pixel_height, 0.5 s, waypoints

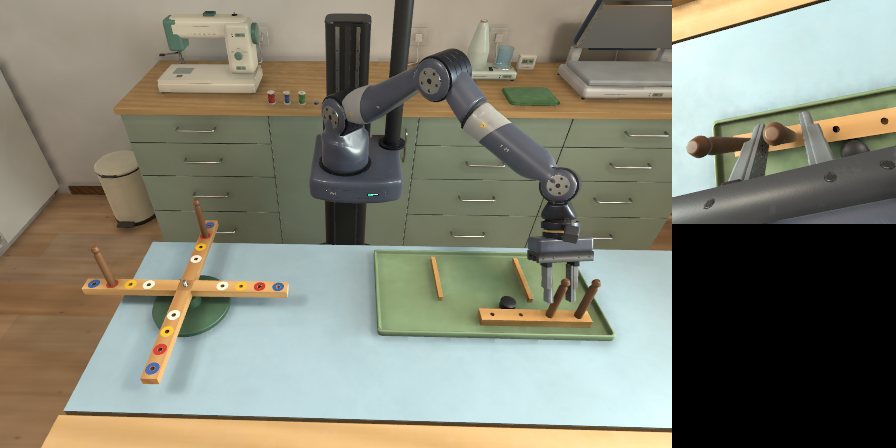R 448 674 576, 3 82 -57, -100 0 -5, 35. Base. Camera 766, 0 64 77, 100 1 0

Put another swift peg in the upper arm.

R559295092500500500465 B500500500
